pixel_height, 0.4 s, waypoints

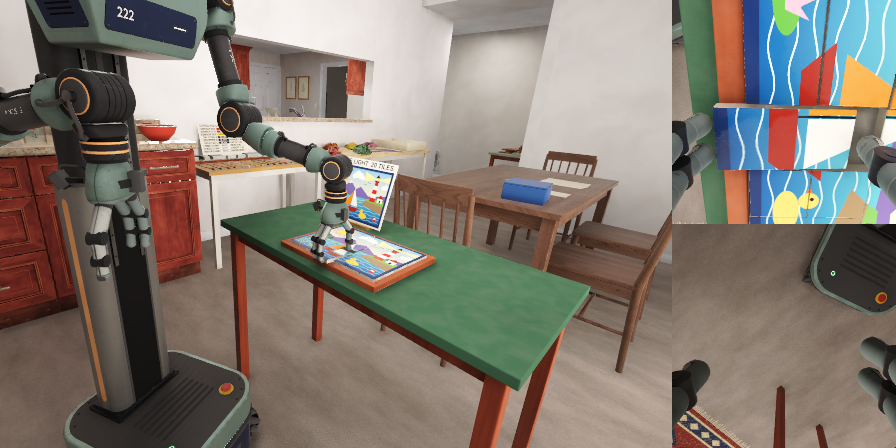R -331 237 514, 0 100 0, -12 0 99, 103, tips 0 -61 146, 12 60 146, -12 60 146. L 13 386 913, 2 100 2, 72 -2 69, 100, tips 0 60 146, 12 -57 147, -12 -57 147. Base. Camera 422, 2 32 95, 100 -5 0

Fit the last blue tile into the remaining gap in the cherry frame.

R121252184500500500499i500500500m500500500 L338247038503500497504t500502500i500498500m500498500 B500500500
